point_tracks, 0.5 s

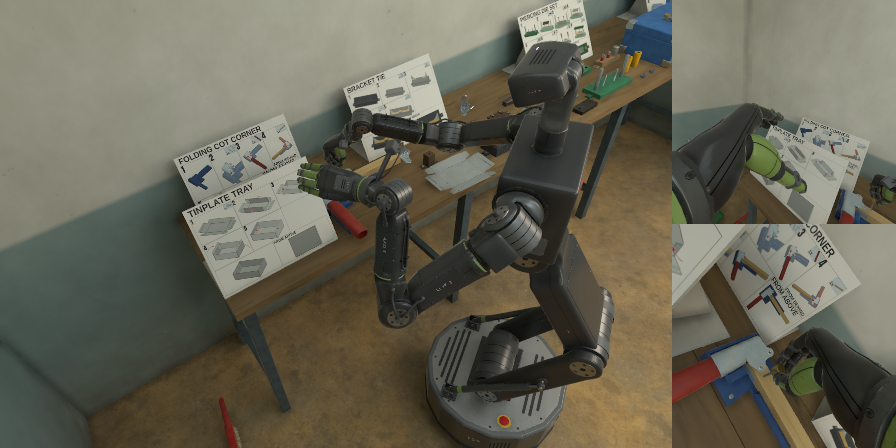R 1 -207 1672, 9 70 71, -89 -27 38, 7, tips 15 34 124, 21 60 125, 4 53 125, -13 51 122, -28 53 109. L -23 -120 1156, -25 -14 96, 94 20 28, 96, tips 15 12 123, 21 -106 124, 4 -106 125, -13 -107 122, -28 -104 102. Base. Camera 1172, -9 -71 -70
0: (332.0, 135.9, 1.587)
1: (338.7, 165.0, 1.667)
2: (331.8, 163.3, 1.677)
3: (0.015, 0.034, 0.124)
4: (0.021, 0.060, 0.125)
5: (0.004, 0.053, 0.125)
6: (-0.013, 0.051, 0.122)
7: (-0.028, 0.053, 0.109)
10: (338.2, 175.7, 1.041)
11: (347.6, 179.0, 1.172)
12: (302.6, 167.9, 1.140)
13: (0.015, 0.012, 0.123)
14: (0.021, -0.106, 0.124)
15: (0.004, -0.106, 0.125)
16: (-0.013, -0.107, 0.122)
17: (-0.028, -0.104, 0.102)
base: (0.000, 0.000, 0.000)

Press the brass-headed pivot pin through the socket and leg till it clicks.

0: (332.4, 135.7, 1.588)
1: (338.1, 164.6, 1.669)
2: (333.1, 163.3, 1.677)
3: (0.016, 0.045, 0.121)
4: (0.020, 0.050, 0.122)
5: (0.005, 0.051, 0.124)
10: (338.4, 175.6, 1.041)
11: (347.7, 179.0, 1.172)
12: (302.7, 167.8, 1.140)
